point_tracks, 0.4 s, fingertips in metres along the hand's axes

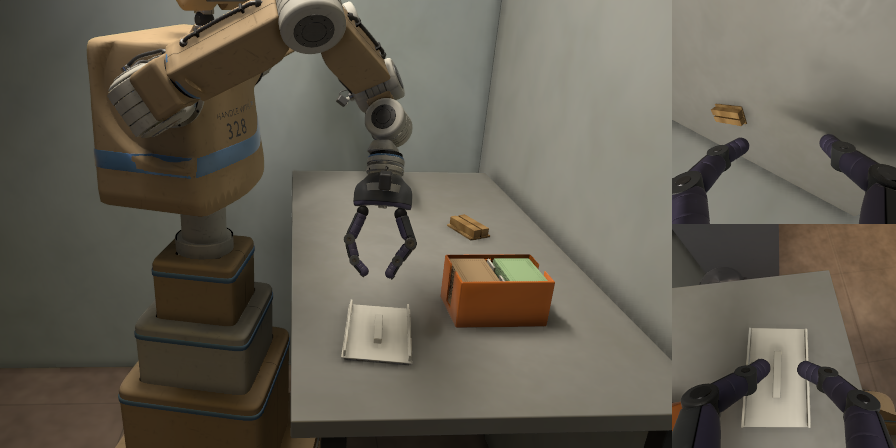R 64 69 912, -9 98 -15, -99 -8 10, 25, tips 0 -21 146, 0 20 146. L 125 -217 1473, 36 92 13, -35 0 94, 66, tips 0 42 146, 0 -41 147. Base. Camera 533, 3 -92 -38
0: (382.3, 192.0, 0.930)
1: (390.4, 268.5, 0.910)
2: (361.9, 266.0, 0.914)
3 thumb: (0.000, -0.021, 0.146)
4 index: (0.000, 0.020, 0.146)
10: (367.8, 91.5, 1.457)
11: (377.5, 139.2, 1.513)
12: (392.2, 134.5, 1.433)
13 thumb: (0.000, 0.042, 0.146)
14 index: (0.000, -0.041, 0.147)
base: (0.000, 0.000, 0.000)

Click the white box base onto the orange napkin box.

0: (382.3, 192.5, 0.929)
1: (390.7, 269.1, 0.909)
2: (361.7, 266.6, 0.914)
4 index: (0.000, 0.020, 0.147)
10: (367.9, 91.4, 1.456)
11: (377.6, 139.2, 1.512)
12: (392.3, 134.5, 1.432)
13 thumb: (0.000, 0.041, 0.146)
base: (0.001, 0.001, 0.016)
